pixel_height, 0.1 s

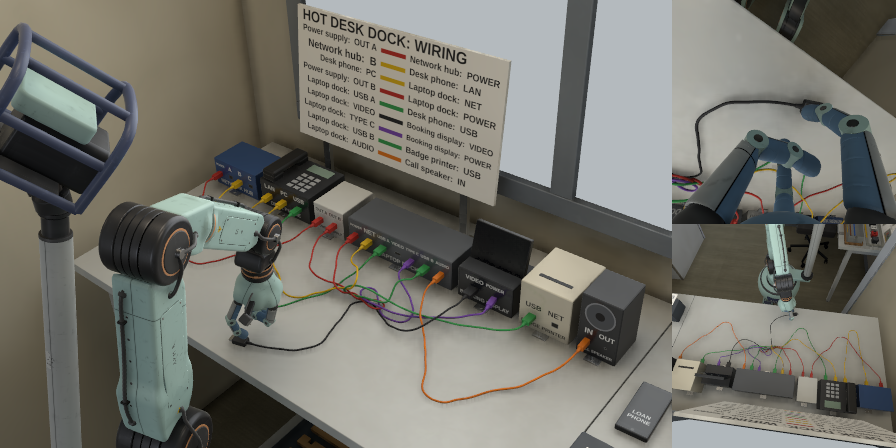R -226 1139 1260, -9 99 8, -75 -12 65, 45, tips 0 28 102, 27 16 147, -27 16 146. Base. Camera 1179, -4 58 81, 100 7 0

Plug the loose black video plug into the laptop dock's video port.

R259327040500500500488t500500500i492495500m508495500 B500500500
